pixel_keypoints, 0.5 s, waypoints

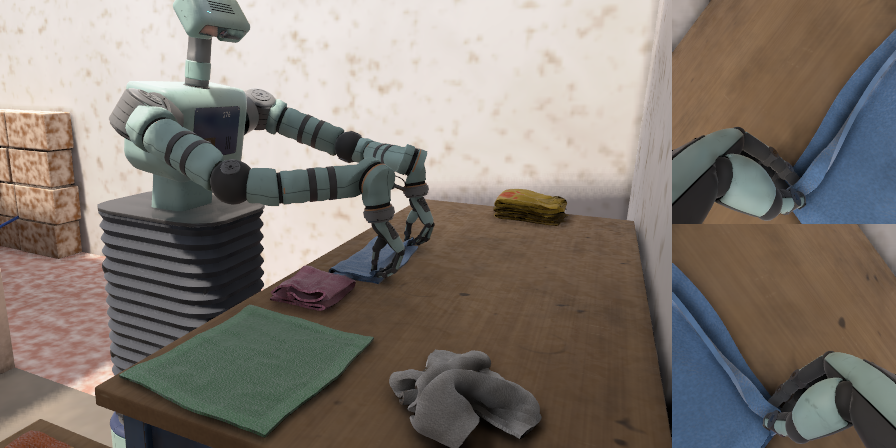R 91 99 1182, -41 84 36, 85 50 -19, 3, tips 13 32 105, 18 48 105, 3 47 105. L 194 41 1407, -37 82 44, -76 -54 36, 4, tips 13 -30 105, 18 -46 105, 4 -48 105. Base. Camera 1214, 1 -97 -25

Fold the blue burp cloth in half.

R566498500531557502550575498t500485500i500513500m500514500 L594464500565514504581530497t500513499i500485500m500487500 B500500500
